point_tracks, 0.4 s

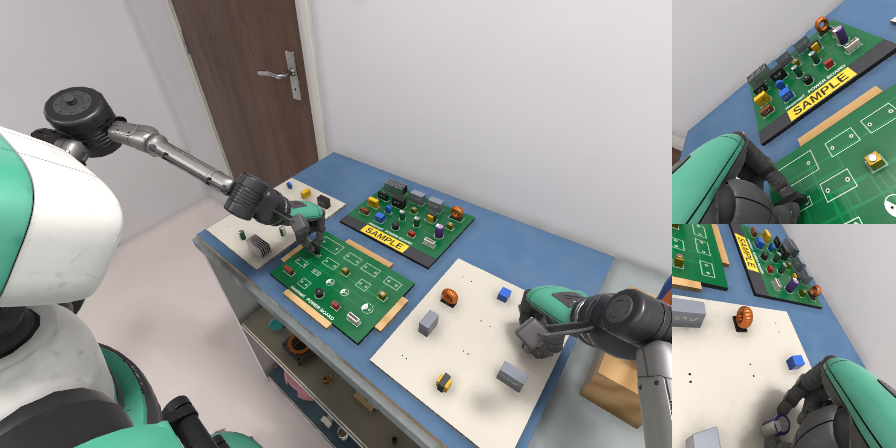R 307 180 525, 10 76 64, -2 -64 76, 11, tips 15 29 124, 15 65 125, 7 43 73, -10 40 65, -21 39 59. L -48 46 734, 11 74 66, -65 56 -52, 0, tips 15 -38 124, 16 -55 125, 7 -45 62, -10 -43 56, -22 -41 51. Base. Camera 551, -10 -76 -64
0: (556.1, 289.9, 0.447)
1: (536.2, 347.6, 0.513)
2: (526.9, 329.7, 0.536)
3: (0.015, 0.029, 0.124)
4: (0.015, 0.065, 0.125)
5: (0.007, 0.043, 0.073)
6: (-0.010, 0.040, 0.065)
7: (-0.021, 0.039, 0.059)
10: (303.3, 200.9, 0.654)
11: (309.8, 246.9, 0.728)
12: (316.0, 241.4, 0.739)
13: (0.015, -0.038, 0.124)
14: (0.016, -0.055, 0.125)
15: (0.007, -0.045, 0.062)
16: (-0.010, -0.043, 0.056)
17: (-0.022, -0.041, 0.051)
base: (0.000, 0.000, 0.000)

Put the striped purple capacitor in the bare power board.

0: (555.4, 289.9, 0.448)
1: (536.1, 348.4, 0.512)
2: (526.1, 329.0, 0.538)
3: (0.015, 0.027, 0.124)
4: (0.015, 0.067, 0.125)
5: (0.007, 0.043, 0.074)
6: (-0.010, 0.040, 0.066)
7: (-0.021, 0.039, 0.060)
10: (303.4, 202.9, 0.658)
11: (309.8, 248.5, 0.732)
12: (316.0, 243.1, 0.742)
13: (0.018, -0.051, 0.119)
14: (0.019, -0.043, 0.121)
16: (-0.011, -0.043, 0.055)
17: (-0.021, -0.041, 0.051)
